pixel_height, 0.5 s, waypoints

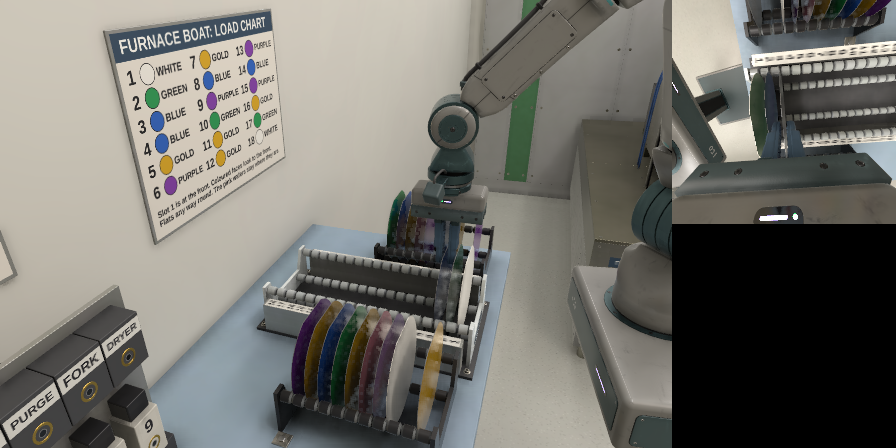R 163 416 713, 0 100 0, -92 0 38, 8. Base. Camera 572, -2 44 90, 100 5 0

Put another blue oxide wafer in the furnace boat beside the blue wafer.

R448211207500500500501 B500500500
